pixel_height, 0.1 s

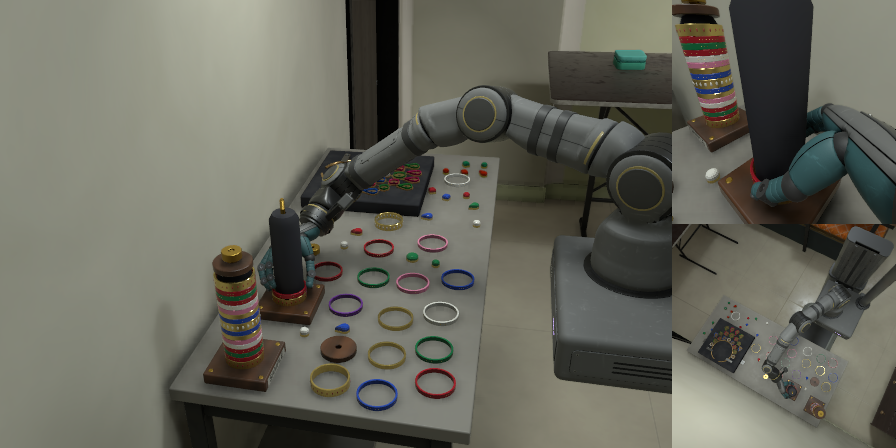R -105 660 1009, 4 67 -74, -99 -10 -14, 53, tips 14 7 105, 18 69 106, 4 75 106. Base. Camera 709, -2 48 88, 100 4 0

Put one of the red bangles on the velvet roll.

R289282048500500500504t500498500i500502500m500502500 B500500500
